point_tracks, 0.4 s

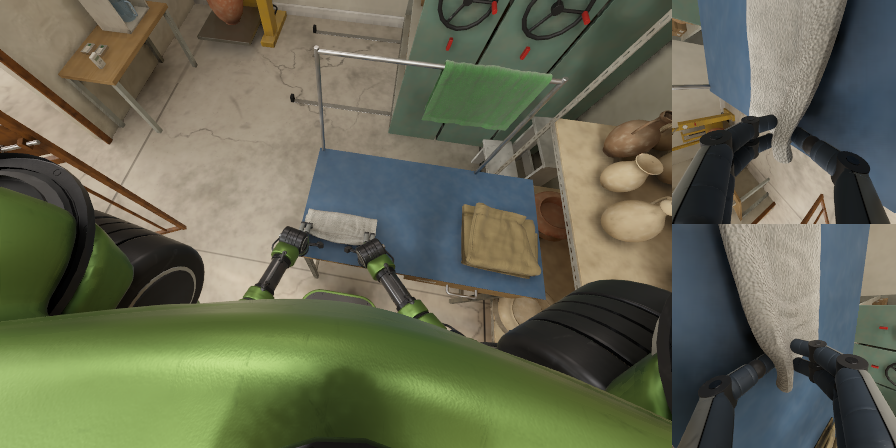R 128 66 1010, 13 -39 91, 13 -90 -41, 12, tips 0 -14 144, 12 15 146, -12 15 146. L -116 27 1025, 12 -39 91, -13 91 41, 12, tips 0 14 144, 12 -16 146, -12 -15 146. Base. Camera 1807, 0 -35 -93
0: (366.4, 254.5, 0.901)
1: (366.1, 242.9, 1.016)
2: (367.5, 236.0, 1.003)
3: (0.000, -0.014, 0.144)
4: (0.012, 0.015, 0.146)
5: (-0.012, 0.015, 0.146)
10: (299.4, 243.2, 0.915)
11: (306.4, 233.1, 1.031)
12: (307.0, 226.0, 1.018)
13: (0.000, 0.014, 0.144)
14: (0.012, -0.016, 0.146)
15: (-0.012, -0.015, 0.146)
base: (0.000, 0.000, 0.000)

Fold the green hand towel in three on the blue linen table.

0: (366.7, 254.3, 0.894)
1: (365.3, 247.4, 1.017)
2: (367.8, 234.7, 0.998)
3: (0.000, -0.028, 0.145)
4: (0.012, 0.027, 0.146)
5: (-0.012, 0.027, 0.147)
10: (299.3, 243.0, 0.909)
11: (305.8, 237.5, 1.032)
12: (307.1, 224.7, 1.012)
13: (0.000, 0.029, 0.145)
14: (0.012, -0.027, 0.147)
15: (-0.012, -0.026, 0.146)
